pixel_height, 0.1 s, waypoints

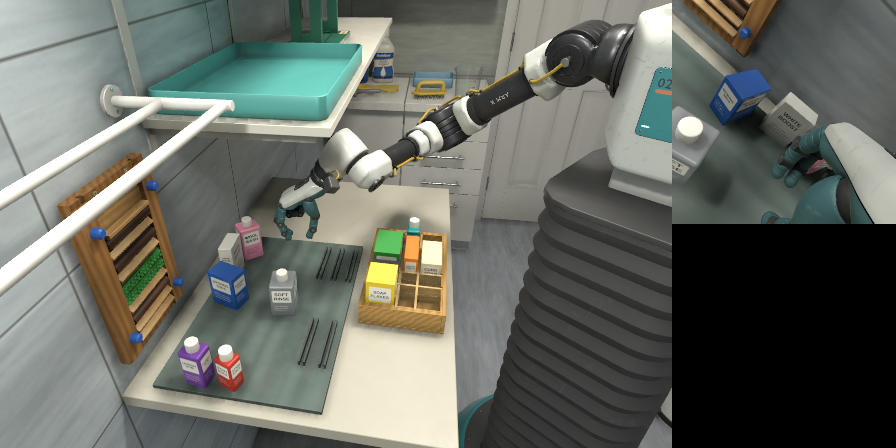R -95 560 848, 0 100 0, -100 0 9, 30, tips 15 24 124, 24 70 125, 6 69 125, -10 40 66, -21 39 59. Base. Camera 696, -1 54 84, 100 2 0

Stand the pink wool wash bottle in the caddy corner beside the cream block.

R255212153488493501501t500500500i500501500m501501500r501500500l500500501 B500500500
